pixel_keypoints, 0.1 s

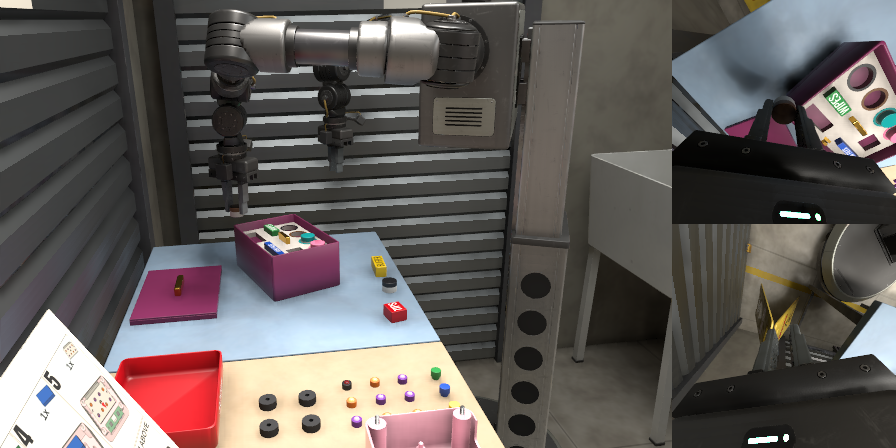R 0 -167 1740, 2 94 33, 63 25 -74, 19. L -235 -39 1382, 1 94 33, 88 15 -45, 31. Base. Camera 553, -2 -94 -33

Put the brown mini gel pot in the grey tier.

R498354500495413500503416500 L419398486430475487415471486 B500500500
